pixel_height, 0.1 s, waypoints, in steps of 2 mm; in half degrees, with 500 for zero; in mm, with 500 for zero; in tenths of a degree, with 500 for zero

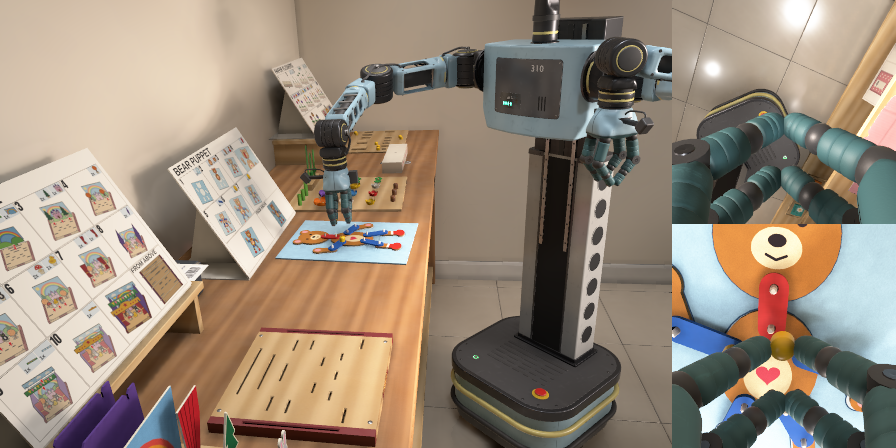R -22 504 1323, 4 100 0, 14 -1 99, 11, tips 19 -14 131, 19 13 131, -19 7 130, -19 -6 130. L 497 339 1018, 0 100 0, -98 0 -21, 0, tips 19 6 130, 19 -7 130, -19 -8 131, -19 5 131. Base. Camera 1343, -3 37 93, 100 7 0

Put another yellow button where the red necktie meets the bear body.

R340218419499500501489t500505498i500493497m500496498r500504498 L606175502500500500500t500498500i500504499m500503499r500496499 B500500500
